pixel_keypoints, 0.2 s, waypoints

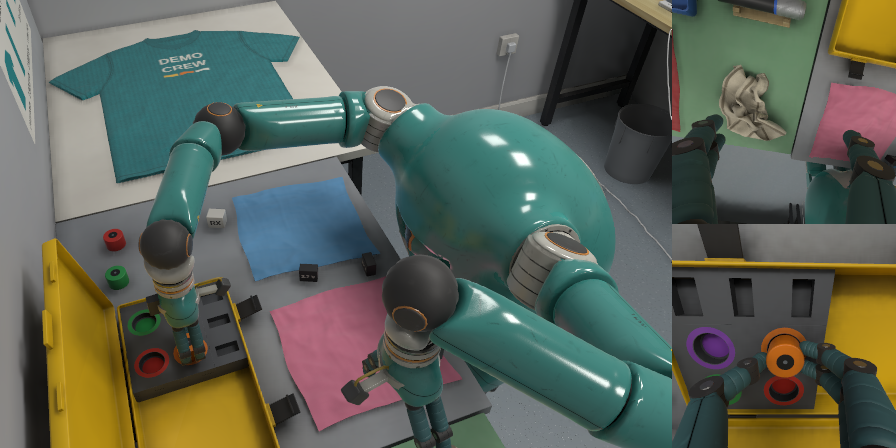R -252 201 1014, -4 73 68, 42 63 -66, 31, tips 0 -24 145, 12 24 147, -12 23 146. L 80 233 731, 0 72 70, -48 -61 63, 126, tips 0 75 145, 12 -74 147, -12 -74 147. Base. Camera 1689, 0 -72 -70

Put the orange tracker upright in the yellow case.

R343609505350665500354689509t500515495i500489497m500489497 L572701500 B500500500
